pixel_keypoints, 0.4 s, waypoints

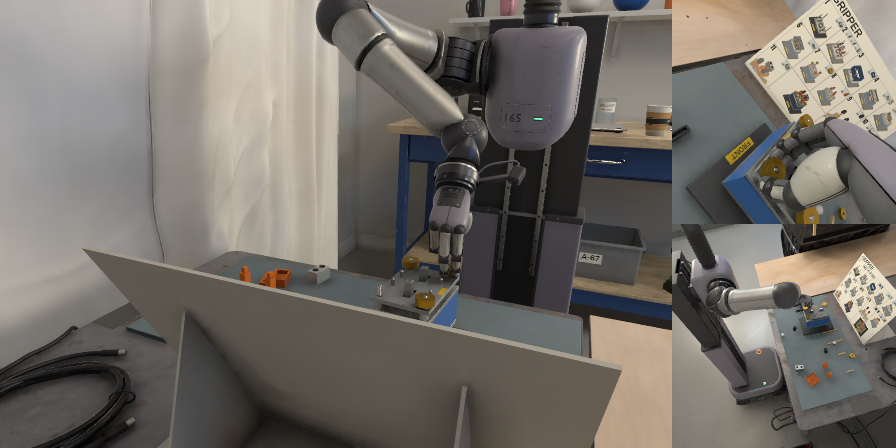R 171 62 708, 1 95 31, -40 29 -87, 18, tips 13 24 104, 20 54 105, 6 55 106, -8 36 47. Base. Camera 1146, 0 -95 -31

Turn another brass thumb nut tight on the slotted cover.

R620443501621560479606561521t499516495i499493498m499491497r500499501 B500500500
